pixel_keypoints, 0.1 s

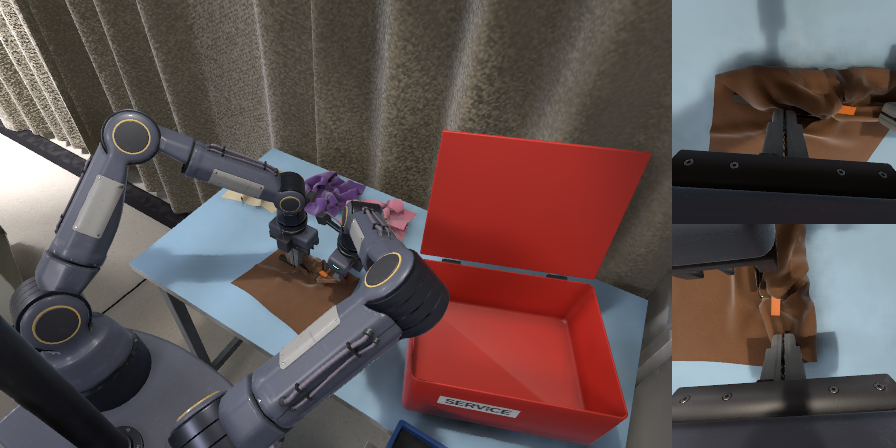R 8 121 1030, -20 59 78, 54 -60 59, 1. L -98 89 1063, 0 70 72, 84 38 -37, 2. Base. Camera 868, 0 -70 -72

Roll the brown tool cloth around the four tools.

R514531500501575502504569498 L458499500463551502459547499 B500500500
